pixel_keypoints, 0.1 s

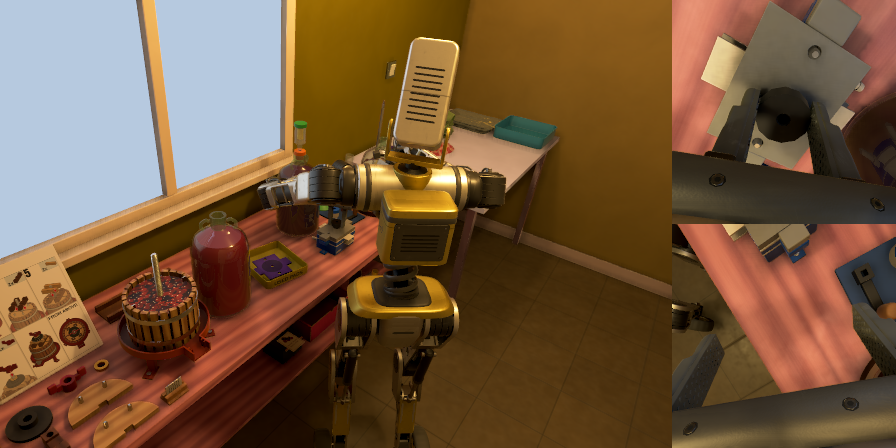R 159 -117 1804, -43 87 24, -55 -46 69, 103. L 2 -4 1754, -9 88 46, -94 -23 25, 38. Base. Camera 999, 7 -85 -52

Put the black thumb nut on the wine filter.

R555411500 L504453499495493504504500496 B500500500
